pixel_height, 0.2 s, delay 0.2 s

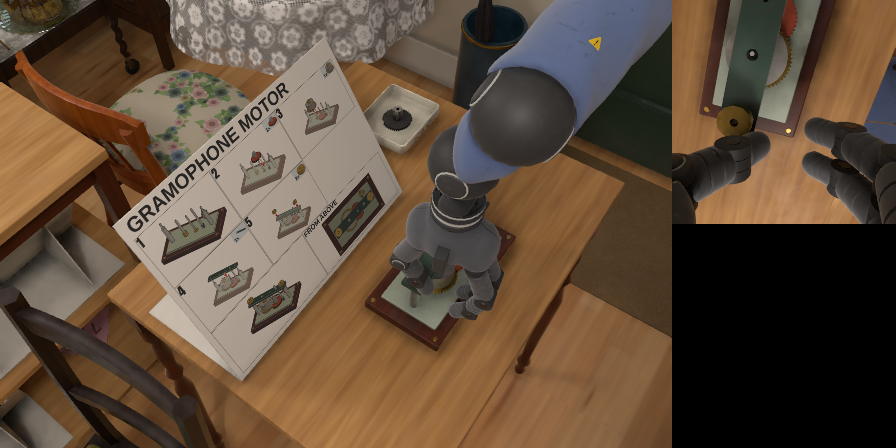R 112 762 434, 0 100 1, 91 0 -42, 26, tips 0 -23 175, 15 26 178, -15 26 178. Base. Camera 882, -3 81 58, 100 4 0

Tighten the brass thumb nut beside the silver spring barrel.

R423278119500500500510t500489503i500500500m500501500 B500500500
